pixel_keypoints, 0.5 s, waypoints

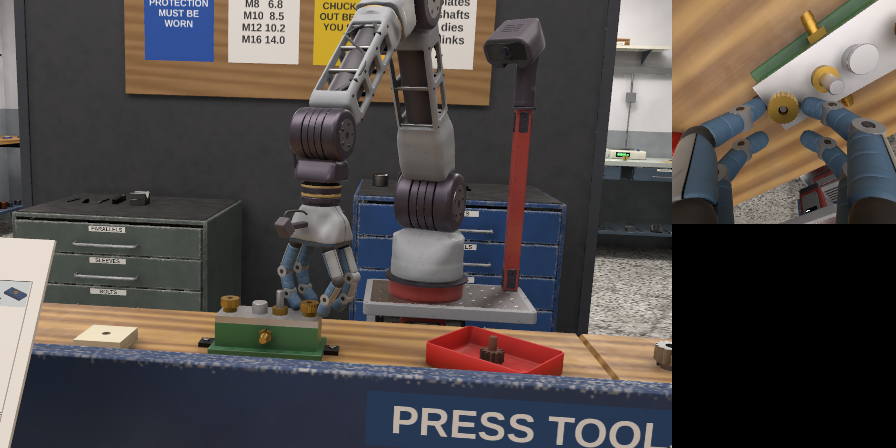R -28 117 1035, -4 99 16, -80 -13 59, 32, tips 18 -24 147, 18 24 147, -18 24 146, -18 -24 146. Camera 363, 3 -99 -17

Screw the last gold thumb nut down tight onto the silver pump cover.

R483497500491618503470610497t500505500i500494500m500494500r500506500
